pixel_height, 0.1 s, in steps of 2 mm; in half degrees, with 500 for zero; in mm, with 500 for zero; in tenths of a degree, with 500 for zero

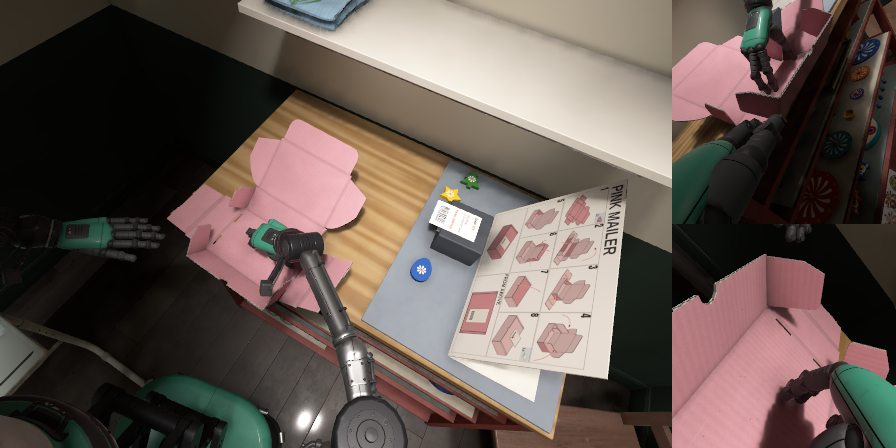R -113 774 358, 6 99 15, -85 -3 53, 96, tips 17 -10 122, 23 99 126, 6 106 125, -10 40 66, -21 39 60. L -461 768 338, 21 98 6, -95 22 -22, 30, tips 56 -104 75, 27 -143 97, 4 -153 102, -18 -145 97, -40 -123 85. Base. Camera 1640, 5 87 50, 100 -6 0

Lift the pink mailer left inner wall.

R272255427498499499487t502502500i502493502m500500500r500500500l501501499 L125258422503491490501t500500500i500499500l500500500 B500500500
